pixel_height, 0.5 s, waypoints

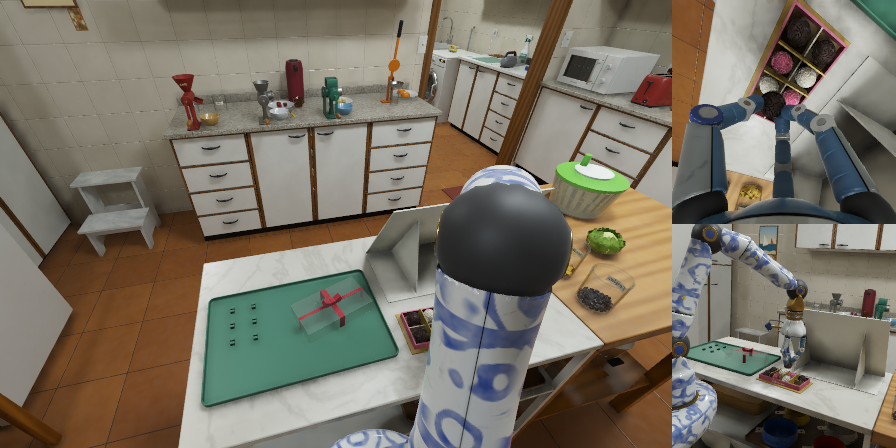R 270 554 442, -2 100 0, -23 0 97, 14, tips 0 -34 146, 5 2 147, -6 1 147. Base. Camera 651, 0 61 79, 100 0 0

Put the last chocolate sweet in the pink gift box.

R471305069500502499507t500514496i478488484m520491486 B500500500
